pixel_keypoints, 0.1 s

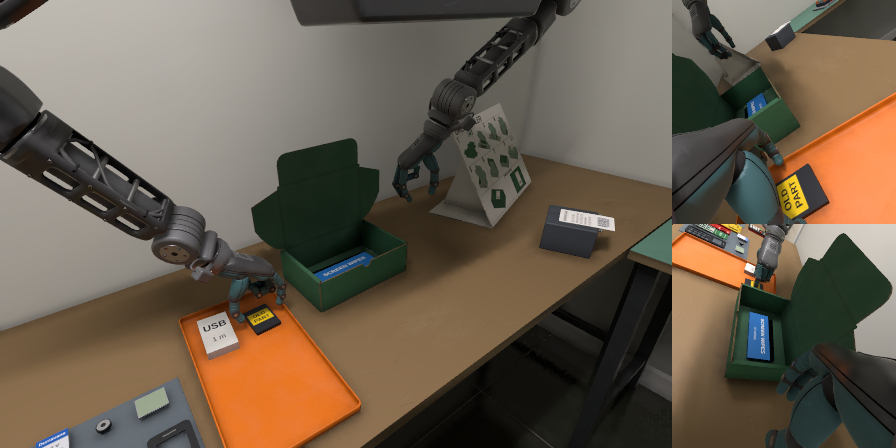R 201 -75 900, 22 86 46, -97 24 1, 42, tips 14 18 124, 23 75 125, 7 75 125, -10 40 66. L -148 165 732, 6 89 45, -81 31 -50, 45, tips 16 -6 122, 16 -88 123, 6 -43 75, -10 -40 66. Base. Camera 513, -4 -89 -46

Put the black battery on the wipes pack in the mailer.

R576381500596446500569457500t500500500i500500500m500500500r500500500 L415553507412640509438621504t500492496i500503502m500500498r500499499 B500500500
